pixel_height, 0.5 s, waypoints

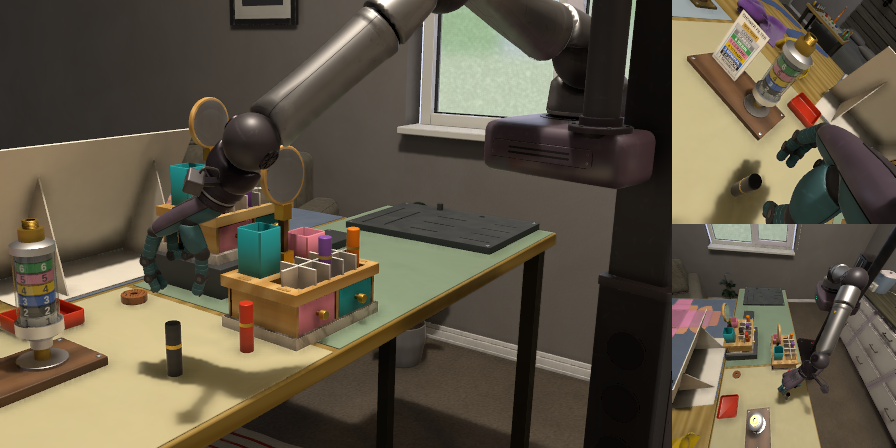R -221 335 987, 0 100 0, -94 0 35, 48, tips 15 16 124, 24 79 125, 7 78 125, -10 40 66, -22 39 59. Base. Camera 452, 0 24 97, 100 -1 0

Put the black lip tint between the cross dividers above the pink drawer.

R170303091499497500501t500499500i500500500m500501500r500500500l501500500
